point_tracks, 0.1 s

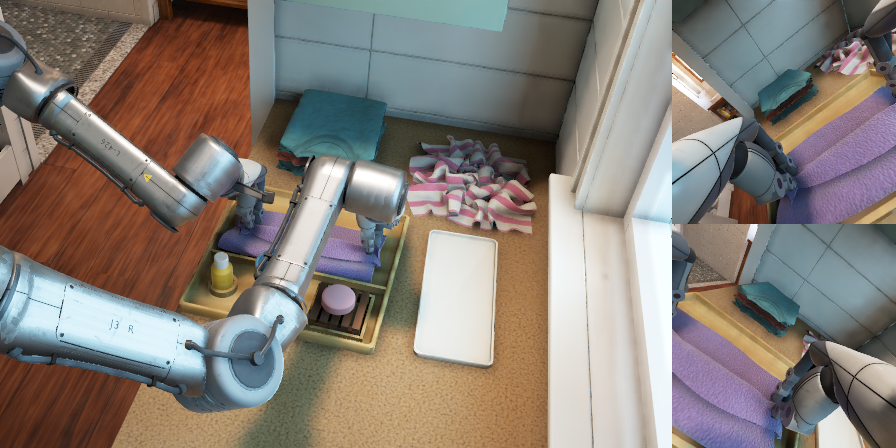R 59 25 1309, -5 71 70, 24 -67 70, 0, tips 16 34 134, 25 49 134, 7 49 134, -11 46 60. L -144 -12 1335, -3 70 72, -25 69 -68, 0, tips 17 -39 134, 26 -52 135, 7 -55 135, -11 -47 60. Base. Camera 943, 5 -74 -68
0: (376.3, 184.3, 1.225)
1: (369.0, 242.4, 1.302)
2: (371.5, 234.2, 1.316)
3: (0.016, 0.034, 0.134)
4: (0.025, 0.049, 0.134)
5: (0.007, 0.049, 0.134)
6: (-0.011, 0.046, 0.060)
10: (246.8, 163.2, 1.249)
11: (248.4, 220.2, 1.329)
12: (252.1, 212.2, 1.342)
13: (0.017, -0.039, 0.134)
14: (0.026, -0.052, 0.135)
15: (0.007, -0.055, 0.135)
16: (-0.011, -0.047, 0.060)
base: (0.000, 0.000, 0.000)

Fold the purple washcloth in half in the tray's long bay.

0: (375.6, 186.1, 1.221)
1: (368.3, 244.3, 1.298)
2: (370.8, 236.0, 1.312)
3: (0.021, 0.074, 0.115)
4: (0.019, 0.032, 0.125)
5: (0.004, 0.033, 0.123)
10: (246.1, 165.1, 1.245)
11: (247.7, 222.2, 1.325)
12: (251.5, 214.1, 1.338)
13: (0.023, -0.080, 0.113)
14: (0.019, -0.032, 0.124)
15: (0.004, -0.036, 0.123)
